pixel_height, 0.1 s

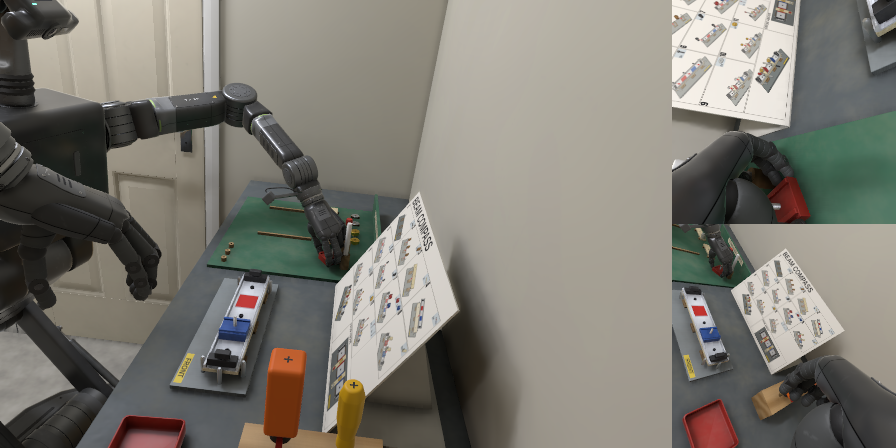R -218 281 387, 0 100 0, 84 0 54, 64, tips 14 7 124, 21 86 126, 4 87 126, -13 87 122, -27 89 109. L 38 566 997, 22 96 14, -52 0 85, 41, tips 15 -16 124, 24 -73 126, 6 -73 125, -10 -41 66, -21 -39 60. Base. Camera 593, 5 43 90, 99 -11 0

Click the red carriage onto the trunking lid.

R092285312500500500499t500500500i500500500m500500500r500500500l500500500 L325255028500500500484t501487498i499504499m500502499r500500498l500500498 B500500500
